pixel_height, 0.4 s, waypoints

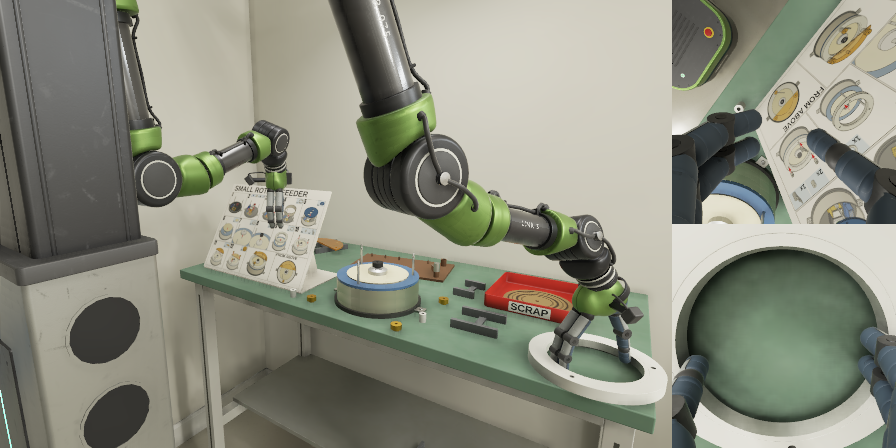R 460 386 661, 0 100 0, -99 0 -15, 115, tips 0 -68 149, 12 65 149, -12 65 149. L -163 216 1091, 0 100 0, 3 0 100, 34, tips 0 26 145, 12 -25 147, -12 -25 147. Base. Camera 409, 0 20 98, 100 1 0

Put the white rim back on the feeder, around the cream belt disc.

R592352030500500500511t500460473i500532484m500532484 L277220193500500500499t500500500i500500500m500499500 B500500500
